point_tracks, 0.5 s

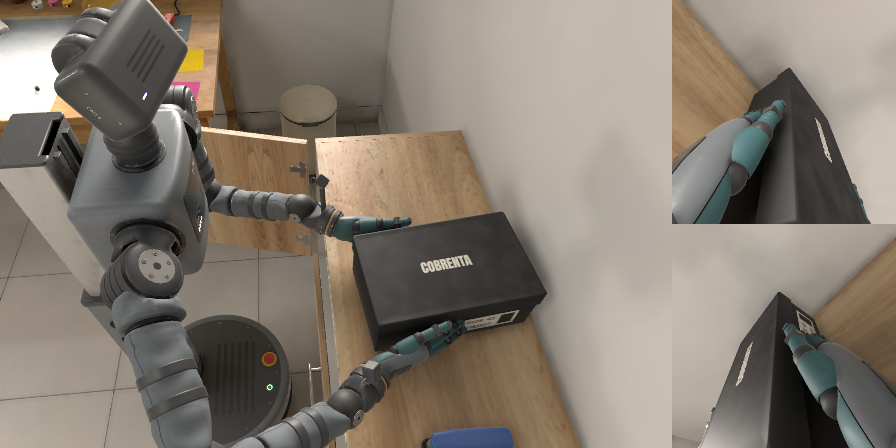R 136 158 905, 8 -77 63, 98 18 9, 28, tips 55 104 74, 26 141 100, 5 153 102, -18 145 97, -40 123 86. L 112 68 973, 49 71 -50, -86 28 -44, 28, tips 56 -104 75, 26 -140 101, 5 -154 102, -17 -145 97, -40 -123 85. Camera 1714, 1 -61 -79
0: (408.9, 370.0, 0.830)
1: (395.6, 305.8, 0.903)
2: (420.7, 310.0, 0.907)
3: (0.055, 0.104, 0.074)
4: (0.026, 0.141, 0.100)
5: (0.005, 0.153, 0.102)
6: (-0.018, 0.145, 0.097)
7: (-0.040, 0.123, 0.086)
10: (360.3, 214.7, 1.034)
11: (381.2, 260.8, 0.963)
12: (400.7, 253.4, 0.984)
13: (0.056, -0.104, 0.075)
14: (0.026, -0.140, 0.101)
15: (0.005, -0.154, 0.102)
16: (-0.017, -0.145, 0.097)
17: (-0.040, -0.123, 0.085)

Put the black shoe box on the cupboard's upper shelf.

0: (409.8, 363.6, 0.837)
1: (392.0, 300.9, 0.909)
2: (417.1, 303.7, 0.916)
4: (0.027, 0.144, 0.095)
6: (-0.017, 0.144, 0.098)
7: (-0.040, 0.124, 0.084)
10: (363.8, 217.5, 1.029)
11: (380.9, 264.9, 0.956)
12: (401.5, 258.6, 0.976)
14: (0.027, -0.143, 0.097)
15: (0.005, -0.155, 0.100)
16: (-0.017, -0.145, 0.098)
